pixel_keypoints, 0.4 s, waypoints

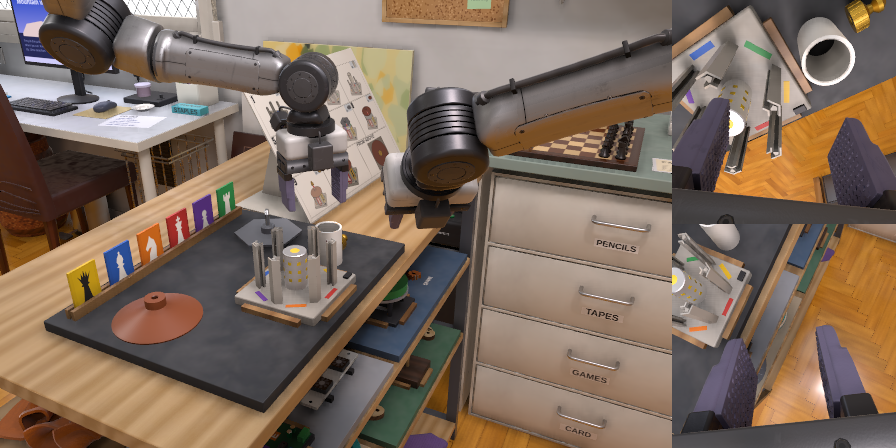R 98 -17 738, -5 37 93, 100 -6 7, 44. L -34 -43 922, 2 90 43, 93 -18 32, 70. Base. Camera 513, -2 -90 -43

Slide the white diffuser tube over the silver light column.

R598410500 L488363554516464550464477552 B500500500
